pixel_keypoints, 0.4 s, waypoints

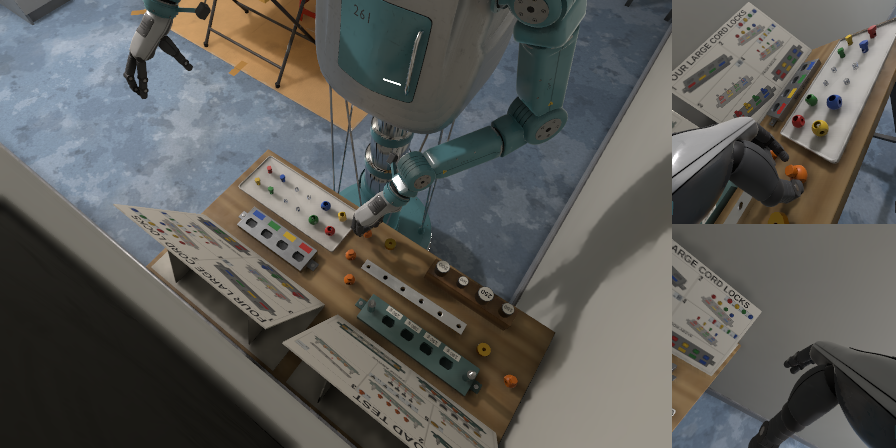R -375 -319 892, 1 47 88, -74 60 -31, 96, tips 15 -12 123, 21 106 124, 4 106 125. L 82 11 1051, 1 47 88, 86 -45 22, 19, tips 15 -23 124, 15 -70 125, 6 -44 74. Base. Camera 974, -1 -47 -88

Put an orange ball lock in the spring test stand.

R306210500352264500306302500 L533475513535505511525513513t500499500i500500500m500500500
